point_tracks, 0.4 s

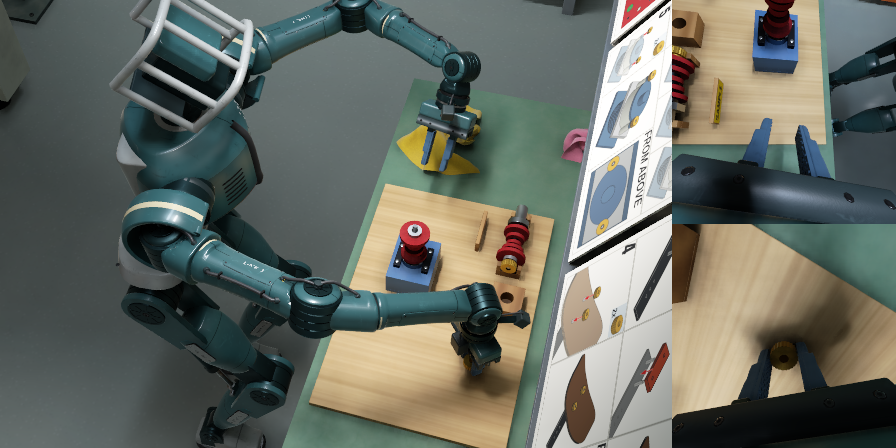R 263 266 1824, 3 60 80, 39 73 -56, 31. L 208 -131 1975, -22 89 39, -89 -35 31, 31. Base. Camera 2521, -4 -59 -80
0: (476.2, 328.7, 1.727)
1: (464.4, 349.3, 1.838)
2: (476.8, 370.8, 1.809)
10: (448.9, 107.2, 1.928)
11: (422.7, 156.9, 1.982)
12: (444.8, 164.9, 1.967)
base: (0.000, 0.000, 0.000)

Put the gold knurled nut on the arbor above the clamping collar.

0: (476.6, 325.4, 1.720)
1: (465.4, 348.8, 1.827)
2: (476.5, 365.4, 1.805)
10: (448.8, 107.1, 1.927)
11: (422.6, 156.8, 1.982)
12: (444.7, 164.8, 1.967)
